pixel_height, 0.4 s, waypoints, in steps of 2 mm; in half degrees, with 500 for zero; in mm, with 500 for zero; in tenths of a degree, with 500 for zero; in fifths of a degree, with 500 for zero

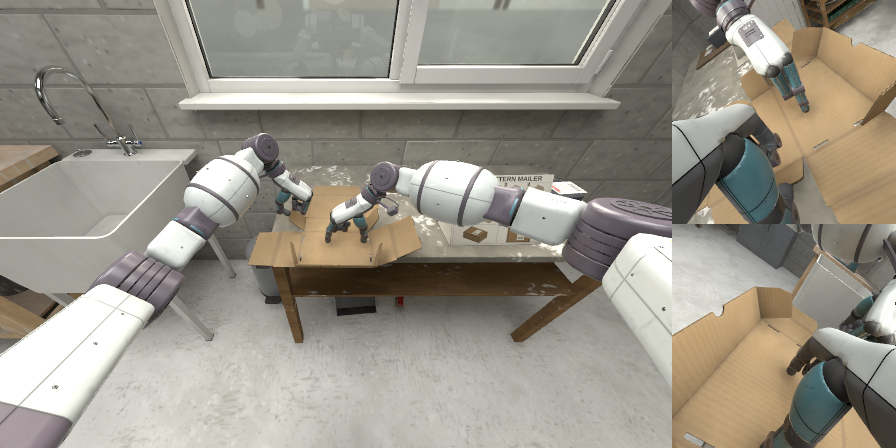R 32 570 544, 0 100 0, -100 0 0, 68, tips 21 -3 154, 21 117 155, 8 54 91. L -141 542 626, -15 99 0, -99 -15 -1, 2, tips 24 -28 133, 30 -52 80, 7 -50 80. Base. Head 0 43. Camera 1362, 0 68 73, 100 0 0

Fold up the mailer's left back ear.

R345240389499499499501t500500500i501503500m500500500 L291221395499500499498t500498501i500500500 B500500500
